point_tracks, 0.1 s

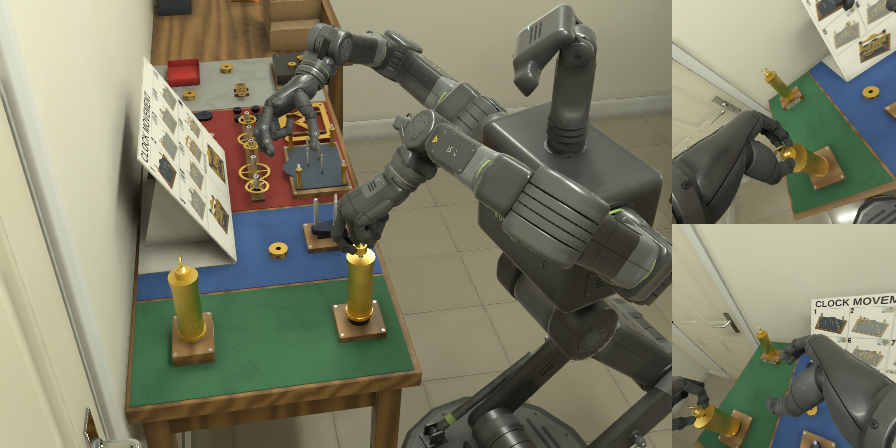R -80 -140 1342, 16 97 -20, -98 13 -17, 62, tips 15 8 125, 24 85 126, 7 85 125, -10 40 66, -21 39 59. L 41 31 1241, -1 80 60, 97 -13 19, 16, tips 15 -31 124, 24 -62 125, 6 -63 125, -10 -43 56, -22 -42 51. Base. Camera 969, 0 -79 -61
0: (280.5, 82.8, 1.366)
1: (312.9, 142.2, 1.349)
2: (267.7, 147.4, 1.335)
3: (0.015, 0.008, 0.125)
4: (0.024, 0.085, 0.126)
5: (0.007, 0.085, 0.125)
6: (-0.010, 0.040, 0.066)
7: (-0.021, 0.039, 0.059)
10: (362.2, 181.6, 1.169)
11: (370.1, 240.2, 1.245)
12: (349.3, 243.1, 1.238)
13: (0.015, -0.031, 0.124)
14: (0.024, -0.062, 0.125)
15: (0.006, -0.063, 0.125)
16: (-0.010, -0.043, 0.056)
17: (-0.022, -0.042, 0.051)
base: (0.000, 0.000, 0.000)

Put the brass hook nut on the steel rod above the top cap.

0: (280.4, 82.8, 1.366)
1: (312.9, 142.3, 1.349)
2: (267.6, 147.5, 1.335)
5: (0.007, 0.085, 0.126)
6: (-0.010, 0.040, 0.065)
10: (362.8, 181.9, 1.171)
11: (365.8, 241.4, 1.245)
12: (353.6, 243.0, 1.241)
13: (0.016, -0.045, 0.120)
14: (0.023, -0.055, 0.123)
15: (0.005, -0.056, 0.122)
16: (-0.011, -0.043, 0.056)
17: (-0.021, -0.041, 0.051)
